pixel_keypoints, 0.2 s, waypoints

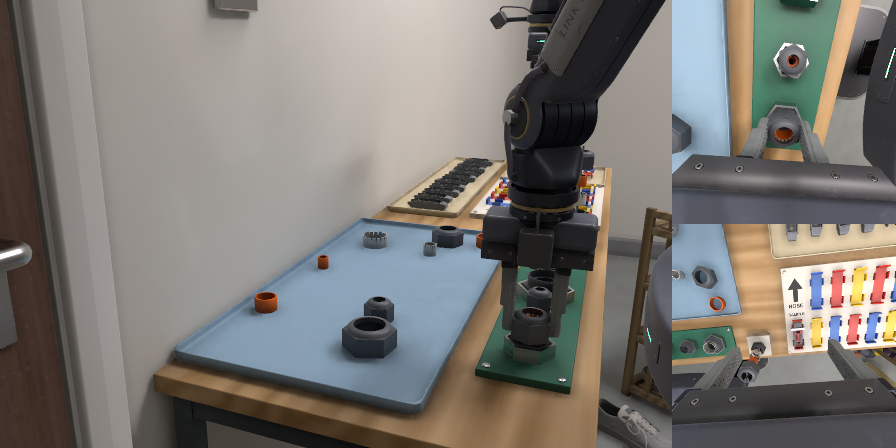R 374 -225 1141, 0 96 28, 41 -26 88, 110. L 214 106 681, 2 96 29, 92 10 -37, 38. Base. Camera 1164, -1 -96 -28

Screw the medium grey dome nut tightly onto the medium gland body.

R708215500 L701485501712653490673632510 B500500500
